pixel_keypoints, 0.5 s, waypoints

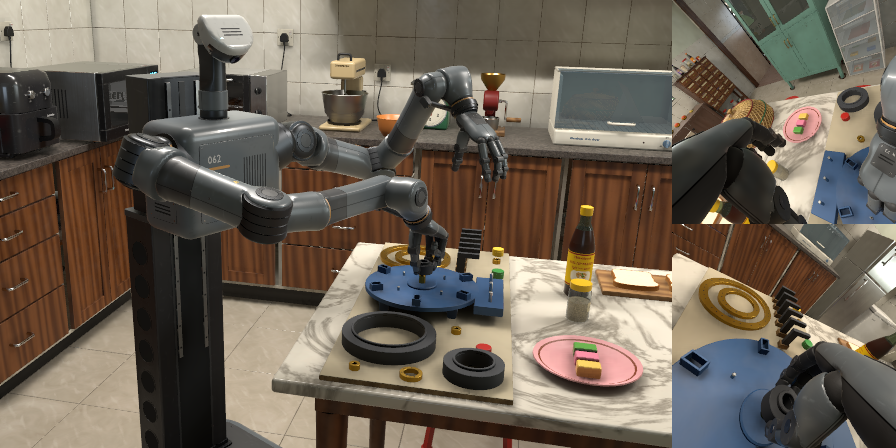R 207 98 1669, -3 96 29, 68 -19 71, 34, tips 16 20 123, 26 71 124, 6 71 125, -13 42 57. L 319 -123 1644, -2 96 29, -56 -25 79, 96, tips 17 13 122, 29 -106 123, 6 -107 125, -18 -107 121. Base. Camera 681, 2 -96 -29

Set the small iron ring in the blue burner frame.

R589494503580569506591563500t504537487i498481495m500481493r500500500 L639343500 B500500500
